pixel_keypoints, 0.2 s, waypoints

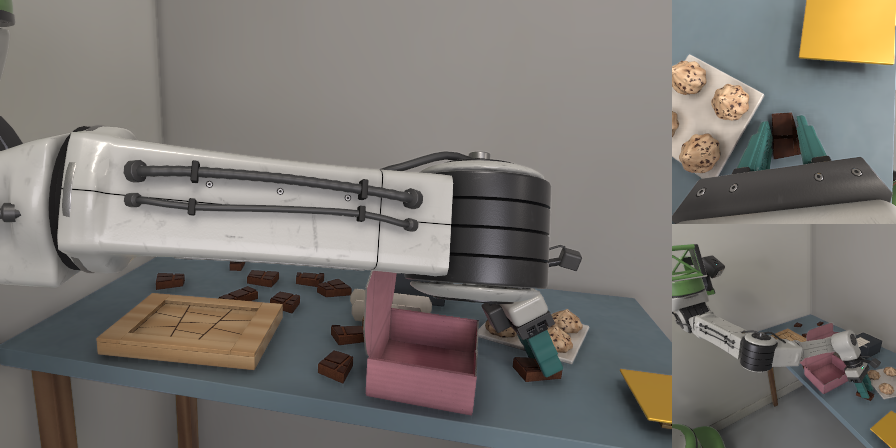R 302 194 767, 47 84 27, 8 26 -96, 36. Camera 402, 3 -97 -26

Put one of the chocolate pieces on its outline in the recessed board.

R673595500697683496712709503
